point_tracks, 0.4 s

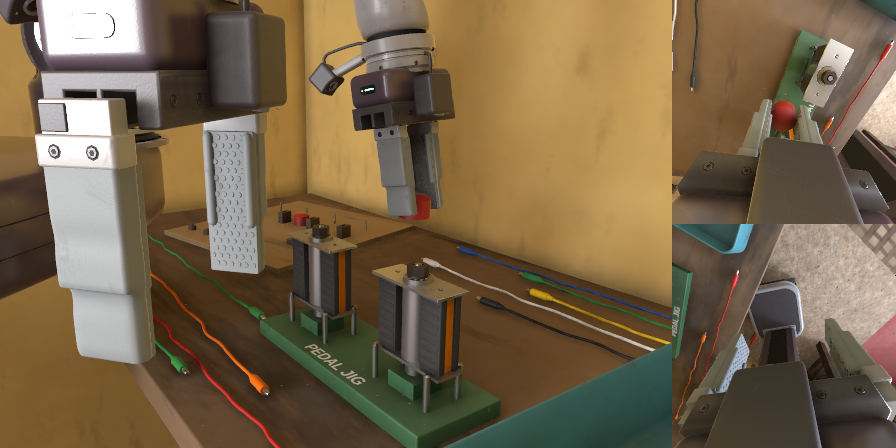R -68 26 271, 1 97 25, -29 24 -93, 94. L 77 -24 579, 13 98 13, -71 18 -68, 30. Base. Camera 304, -1 -97 -25
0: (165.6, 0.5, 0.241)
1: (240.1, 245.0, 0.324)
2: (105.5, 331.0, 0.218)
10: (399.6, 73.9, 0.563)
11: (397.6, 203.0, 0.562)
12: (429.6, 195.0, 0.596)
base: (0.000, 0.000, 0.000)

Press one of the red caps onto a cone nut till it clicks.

0: (165.3, 0.5, 0.240)
1: (240.2, 245.0, 0.324)
2: (105.4, 331.7, 0.218)
10: (404.7, 89.0, 0.502)
11: (412.0, 230.9, 0.507)
12: (429.3, 227.2, 0.518)
